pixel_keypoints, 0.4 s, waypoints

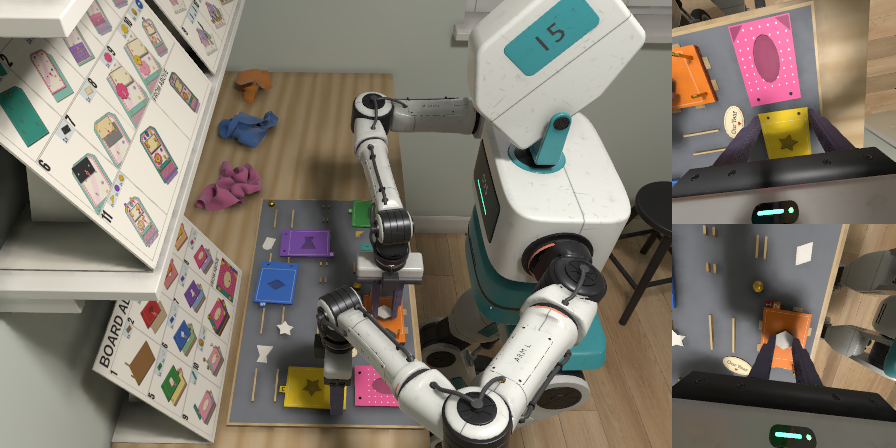R 106 188 1250, 0 71 71, 100 2 -1, 30. L 4 321 1140, -1 70 71, -5 71 -70, 87. Base. Camera 1863, 1 -70 -71

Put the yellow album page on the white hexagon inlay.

R550577505538630505556631505 L501691500500774503502709497 B500500500
